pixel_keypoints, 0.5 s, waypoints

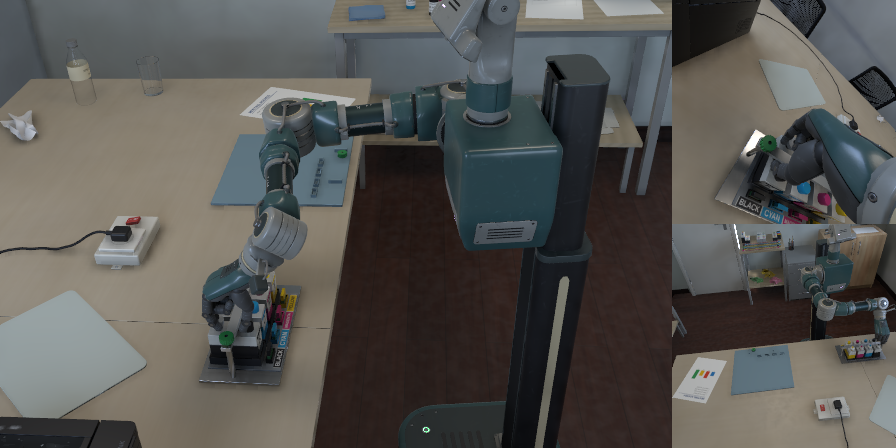R -189 181 1345, 4 82 57, -99 -2 11, 17, tips 15 24 124, 15 68 125, 6 44 74, -10 40 66, -21 39 60. Base. Camera 1768, -5 -82 -57

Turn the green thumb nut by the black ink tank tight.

R376577494t501501500i500500500m500499500r500500500l500501500 B500500500
